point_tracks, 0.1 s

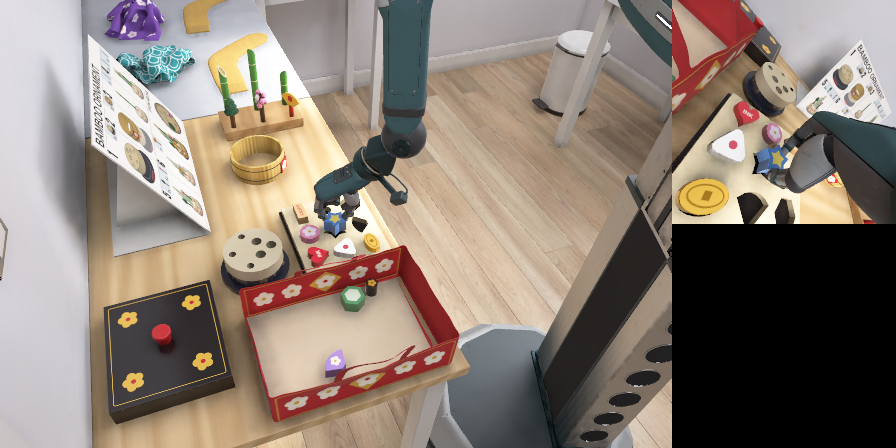R -1 -16 1032, -1 57 82, -100 1 -2, 12, tips 15 29 124, 15 66 126, 6 45 64. Base. Camera 780, 0 -70 -71
0: (334.8, 175.8, 0.933)
1: (342.3, 215.1, 1.032)
2: (326.3, 215.2, 1.031)
3: (0.015, 0.029, 0.124)
4: (0.015, 0.066, 0.126)
5: (0.006, 0.045, 0.064)
base: (0.000, 0.000, 0.000)

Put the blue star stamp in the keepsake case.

0: (334.8, 178.8, 0.936)
1: (339.3, 217.2, 1.035)
2: (329.2, 217.4, 1.034)
3: (0.014, 0.036, 0.123)
4: (0.016, 0.059, 0.123)
